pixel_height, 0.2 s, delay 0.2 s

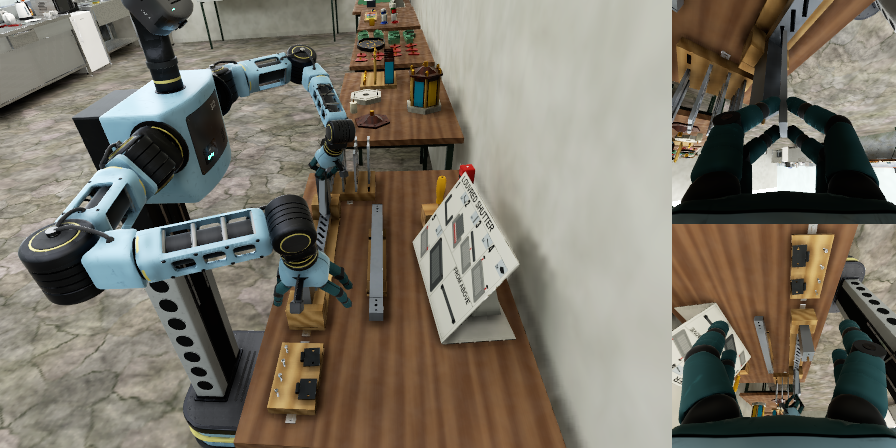R -86 552 544, 3 95 31, -100 0 9, 112, tips 19 -66 131, 19 66 131, -19 66 131, -19 -66 131. L -92 642 1175, -32 82 48, -84 0 -55, 2, tips 19 9 130, 19 -10 130, -19 -9 130, -19 9 130. Base. Camera 892, -4 59 81, 100 8 0

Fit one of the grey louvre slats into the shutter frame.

R312291340 L322172246500500500498t500489495i500518491m500518491r500483491 B500500500
